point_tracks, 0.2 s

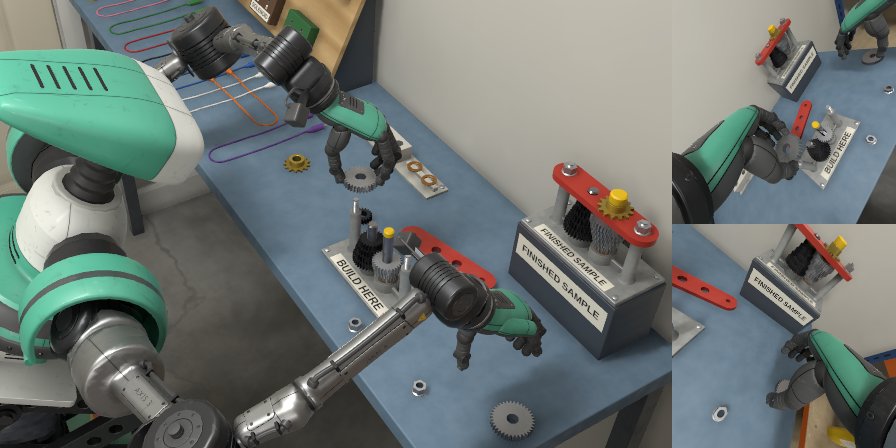R 205 167 1175, 1 73 69, 87 -35 36, 69, tips 15 5 124, 21 89 126, 4 89 125, -12 89 122, -28 91 109. L 37 -72 1289, 1 74 67, -100 2 0, 42, tips 15 -17 124, 22 -74 126, 4 -74 125, -12 -68 122, -28 -70 109. Base. Camera 1001, 1 -74 -67
0: (499.3, 286.8, 1.093)
1: (461.3, 360.9, 1.159)
2: (514.4, 334.6, 1.191)
3: (0.015, 0.005, 0.124)
4: (0.021, 0.089, 0.126)
5: (0.004, 0.089, 0.125)
6: (-0.012, 0.089, 0.122)
7: (-0.028, 0.091, 0.109)
10: (360.6, 106.2, 1.208)
11: (339.1, 174.4, 1.289)
12: (381.2, 173.6, 1.289)
13: (0.015, -0.017, 0.124)
14: (0.022, -0.074, 0.126)
15: (0.004, -0.074, 0.125)
16: (-0.012, -0.068, 0.122)
17: (-0.028, -0.070, 0.109)
base: (0.000, 0.000, 0.000)

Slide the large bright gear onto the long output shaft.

0: (521.5, 323.1, 1.080)
1: (481.7, 395.5, 1.147)
2: (535.7, 369.0, 1.178)
5: (0.004, 0.088, 0.125)
7: (-0.027, 0.091, 0.109)
10: (381.3, 114.7, 1.174)
11: (363.8, 184.1, 1.255)
12: (396.7, 184.5, 1.253)
13: (0.017, -0.031, 0.122)
14: (0.020, -0.066, 0.123)
15: (0.005, -0.069, 0.124)
